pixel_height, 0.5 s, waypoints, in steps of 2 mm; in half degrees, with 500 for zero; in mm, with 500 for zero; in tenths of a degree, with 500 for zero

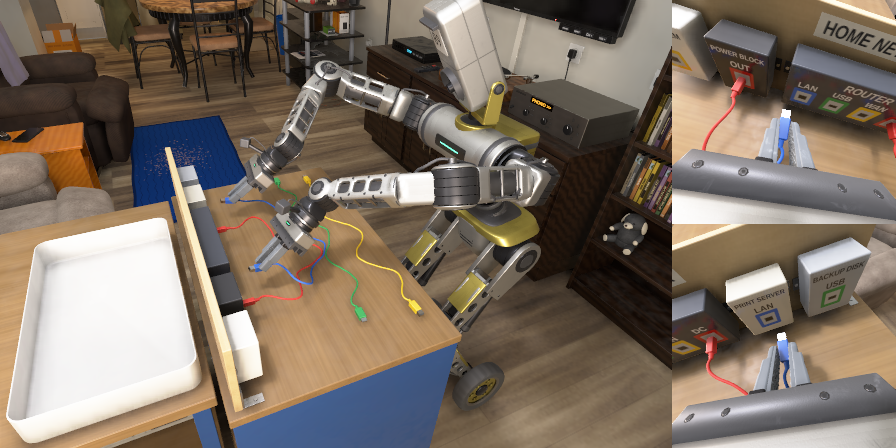R -273 662 1033, -74 64 -21, -28 0 96, 14. L -155 661 756, -67 65 -37, -48 0 88, 14. Base. Camera 1543, 1 59 81, 100 -1 0

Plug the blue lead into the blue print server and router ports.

R224202436500486500486 L251263436500510501486 B500500500
